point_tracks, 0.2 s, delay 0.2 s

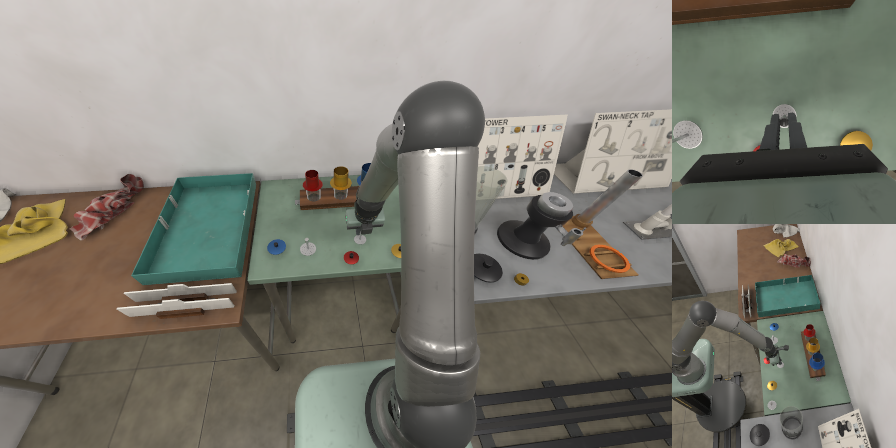R 85 24 863, -2 43 90, 99 -8 7, 12. Base. Camera 724, 0 -65 -76
0: (364.8, 213.6, 0.755)
1: (355.6, 230.4, 0.862)
2: (364.9, 229.6, 0.864)
base: (0.000, 0.000, 0.000)

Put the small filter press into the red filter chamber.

0: (361.5, 200.3, 0.732)
1: (353.0, 219.2, 0.840)
2: (361.2, 218.5, 0.842)
